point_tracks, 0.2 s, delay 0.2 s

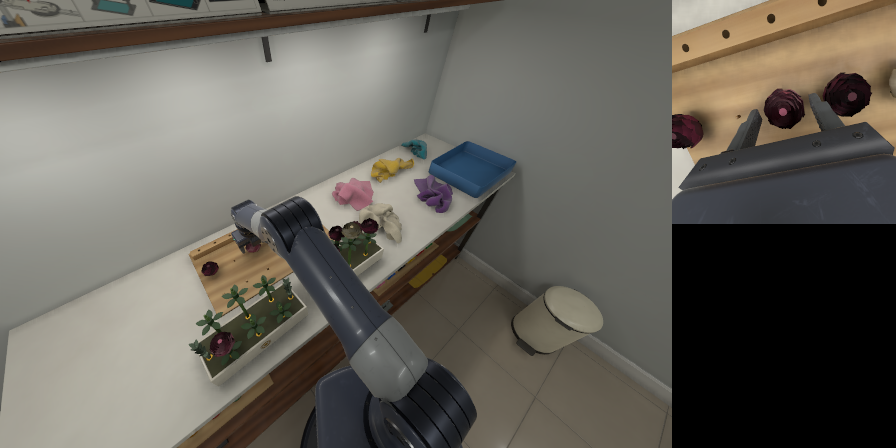R -316 78 930, -20 49 85, 76 -47 45, 70. Base. Camera 774, 0 -69 -72
0: (248.5, 228.8, 0.828)
1: (240.7, 249.9, 0.910)
2: (262.3, 237.7, 0.950)
base: (0.000, 0.000, 0.000)

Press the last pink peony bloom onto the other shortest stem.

0: (249.0, 230.5, 0.839)
1: (241.2, 251.1, 0.920)
2: (262.6, 239.0, 0.961)
